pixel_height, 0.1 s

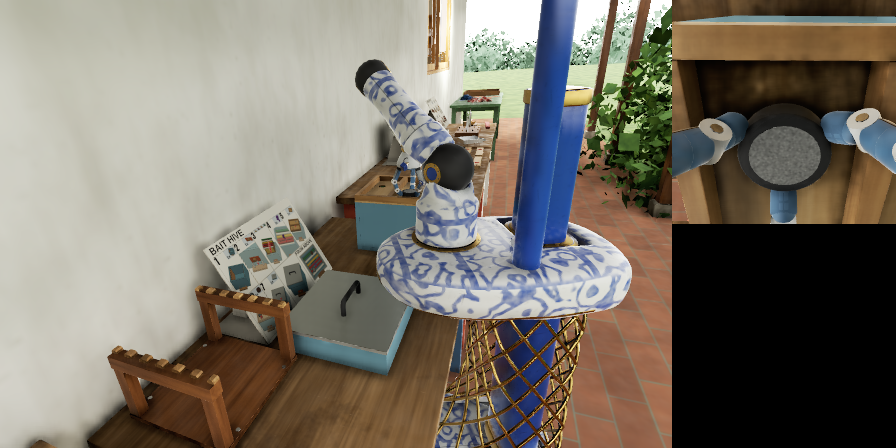R 237 435 1319, 0 100 1, -60 -1 80, 50, tips 0 -33 146, 29 17 146, -29 16 146. Base. Camera 649, -3 38 92, 100 8 0

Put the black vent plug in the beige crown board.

R409192208500500500485t500502499i497498499m503499499 B500500500
